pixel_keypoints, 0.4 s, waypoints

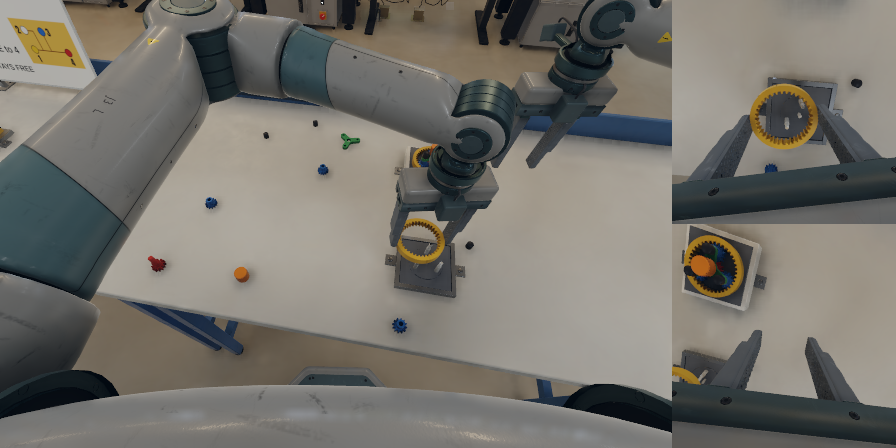R 349 -126 590, 0 54 84, 100 2 -1, 60. L 157 24 557, 0 53 85, 100 -4 3, 89. Base. Camera 568, 0 -54 -84

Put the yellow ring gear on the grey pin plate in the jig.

R713324499656402500697403500 L618481498623534498570539499 B500500500
